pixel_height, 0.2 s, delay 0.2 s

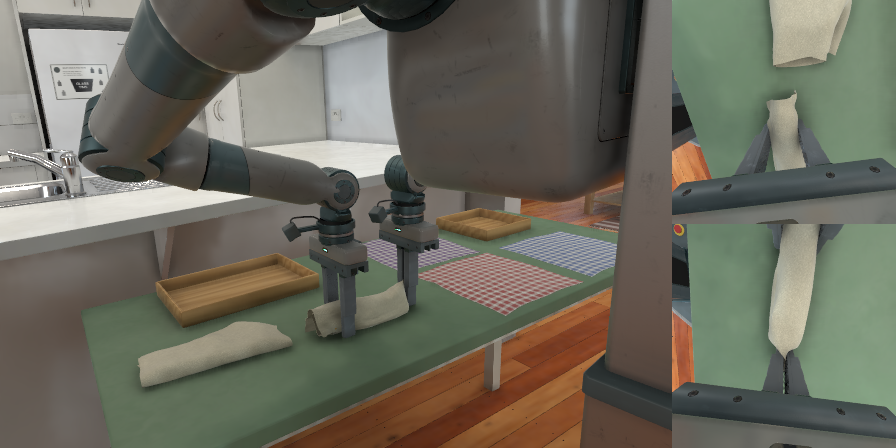R 129 395 878, -1 100 0, -53 0 85, 4. L -11 400 785, 0 100 -1, -53 1 85, 42. Base. Camera 413, -1 25 97, 100 5 0

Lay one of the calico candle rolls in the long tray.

R407290035500500500496 L340319022500500500491 B500500500
